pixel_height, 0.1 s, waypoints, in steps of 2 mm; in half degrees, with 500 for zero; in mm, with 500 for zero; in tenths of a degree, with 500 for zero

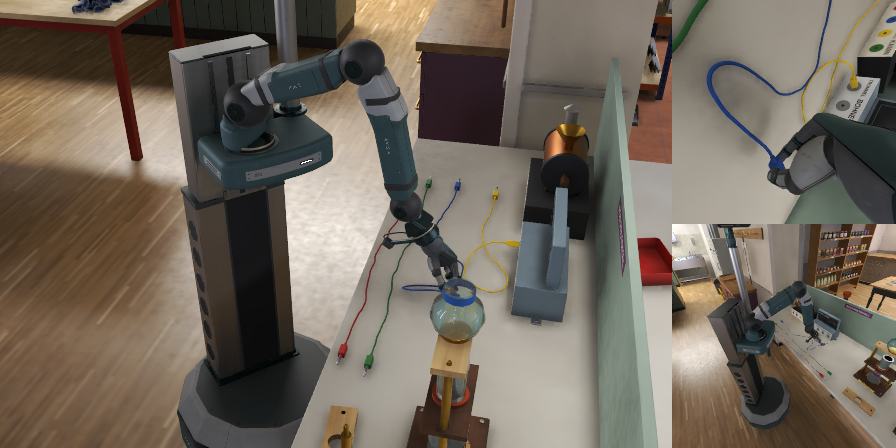R 253 1133 1438, 20 62 -76, 68 48 56, 5, tips 15 31 124, 16 58 125, 7 45 63. Base. Camera 1970, -1 54 84, 100 2 0

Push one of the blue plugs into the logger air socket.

R465284414486464515495t501513496i502487495m500500500 B500500500
